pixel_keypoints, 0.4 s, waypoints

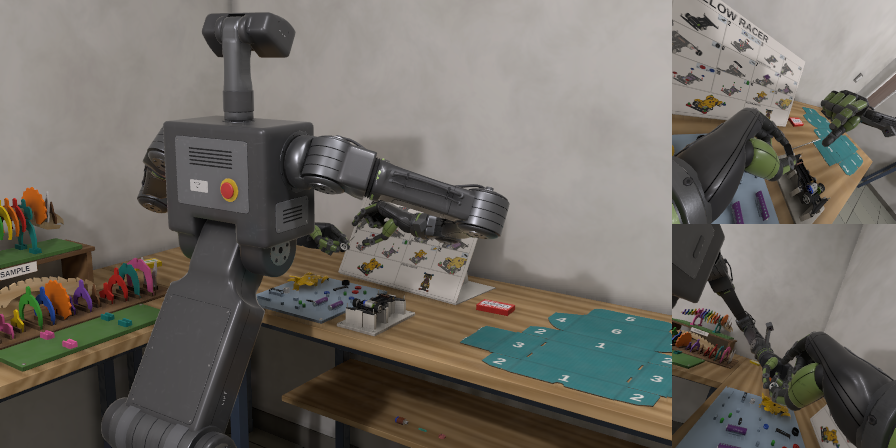R 65 19 1912, -77 51 38, -43 -86 28, 25, tips 15 19 124, 15 75 126, 6 43 74, -10 40 66, -22 39 59. L 13 59 1975, 63 48 -61, -75 17 -64, 8, tips 16 -31 124, 15 -62 125, 7 -45 62, -10 -43 56, -22 -41 51. Base. Camera 664, 0 -97 -23

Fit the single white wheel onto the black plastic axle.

R559471502525520503519502502t501505500i500493499m500500500r500500500l500500500 L466482509491522518496520515t501487496i501512496m500500500r500500500l500500500 B500500500
